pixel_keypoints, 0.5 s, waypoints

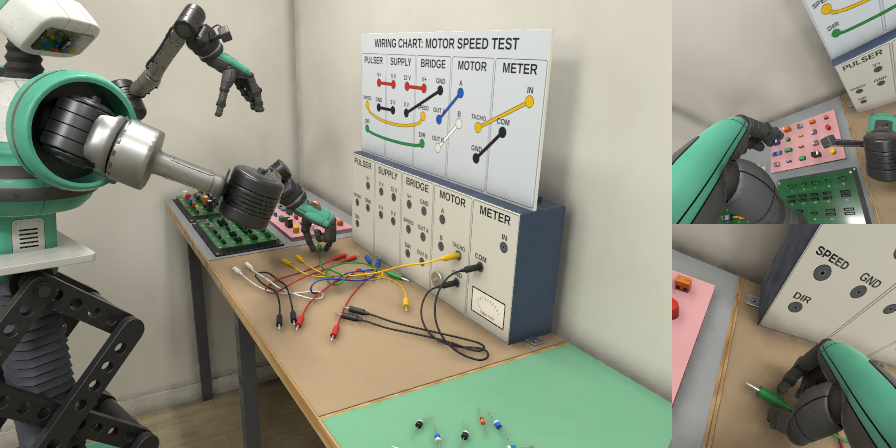R -40 57 1429, 0 91 41, 100 -2 6, 7, tips 15 30 124, 16 62 125, 6 44 74, -10 40 66, -21 39 59. L -227 -271 1348, 2 95 31, -70 23 -67, 96, tips 15 12 123, 21 -106 124, 4 -106 125, -13 -107 122, -28 -104 102. Base. Camera 510, -1 -95 -31

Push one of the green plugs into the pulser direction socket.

R483467500479534500487533500t501509498i501492498m500500496r500500496l500500497 L400249500 B500500500
